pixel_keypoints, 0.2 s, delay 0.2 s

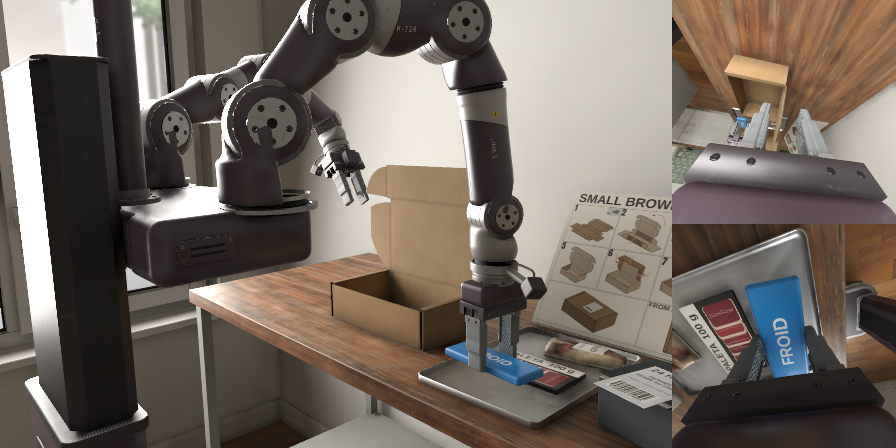R 242 205 879, 3 99 16, -84 12 -53, 58. L 50 -63 1413, 33 90 -30, 79 -9 61, 38. Base. Camera 411, -3 -99 -16

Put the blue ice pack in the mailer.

R653513567666612566638626567 L503399501 B500500500
